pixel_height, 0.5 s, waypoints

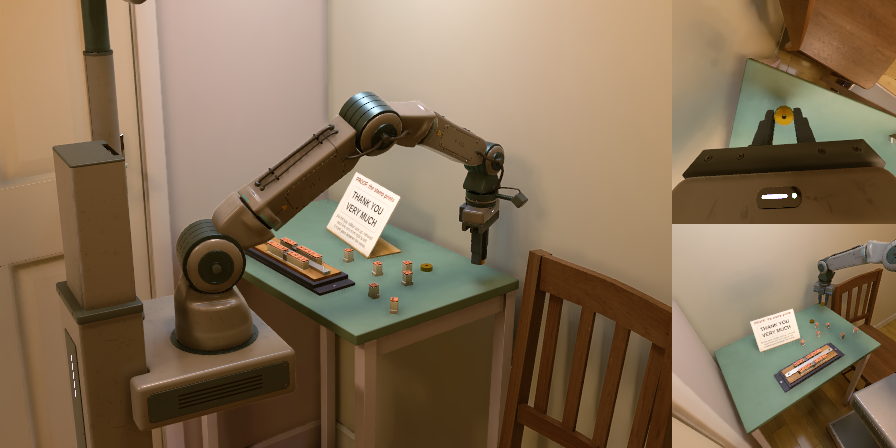R 311 783 1947, 0 100 0, -46 0 -89, 27. Base. Camera 843, 0 34 94, 100 0 0

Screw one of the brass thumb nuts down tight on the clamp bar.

R409252068499438500496
